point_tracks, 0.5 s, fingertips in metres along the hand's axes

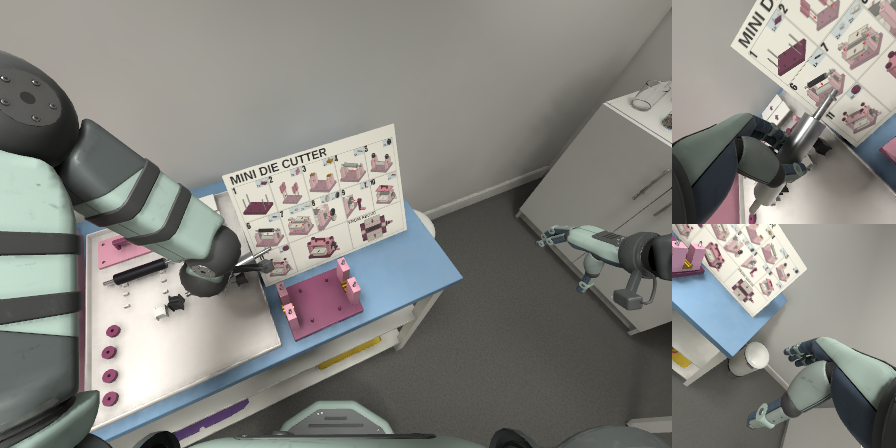R 409 73 563, 1 56 83, -35 -77 53, 81, tips 13 -10 103, 18 89 104, 4 90 105, -10 90 102. L -224 96 649, -2 57 82, 44 74 -51, 23, tips 13 -18 105, 18 -54 106, 3 -54 105, -11 -52 102. Base. Head 0 55. Camera 742, 0 -57 -82
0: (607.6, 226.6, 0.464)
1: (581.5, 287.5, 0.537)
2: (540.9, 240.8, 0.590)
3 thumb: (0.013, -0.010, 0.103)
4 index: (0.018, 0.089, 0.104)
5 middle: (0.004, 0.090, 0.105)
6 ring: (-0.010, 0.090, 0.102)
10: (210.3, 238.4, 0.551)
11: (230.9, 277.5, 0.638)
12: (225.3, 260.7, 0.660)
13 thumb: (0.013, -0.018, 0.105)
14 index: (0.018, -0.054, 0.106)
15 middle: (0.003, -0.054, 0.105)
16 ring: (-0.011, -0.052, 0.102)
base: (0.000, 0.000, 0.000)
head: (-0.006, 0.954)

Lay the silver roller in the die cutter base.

0: (612.3, 228.9, 0.463)
1: (585.0, 289.6, 0.536)
2: (544.2, 242.4, 0.589)
10: (212.5, 238.5, 0.546)
11: (231.8, 274.7, 0.638)
12: (228.1, 263.7, 0.652)
13 thumb: (0.014, -0.036, 0.100)
14 index: (0.017, -0.042, 0.102)
15 middle: (0.004, -0.051, 0.105)
16 ring: (-0.010, -0.048, 0.101)
base: (-0.031, -0.039, -0.178)
